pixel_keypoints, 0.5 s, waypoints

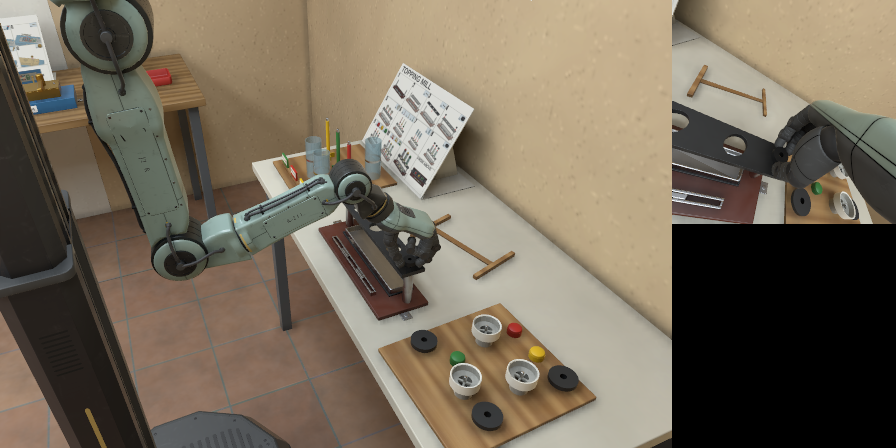R 161 75 1204, 7 81 59, 98 -15 10, 22, tips 18 35 149, 31 76 150, 8 75 149, -14 52 67. Base. Camera 898, -2 -82 -58

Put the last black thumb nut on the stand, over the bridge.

R572483503566550505578551497t504509498i499495499m500497499r500500500 B500500500
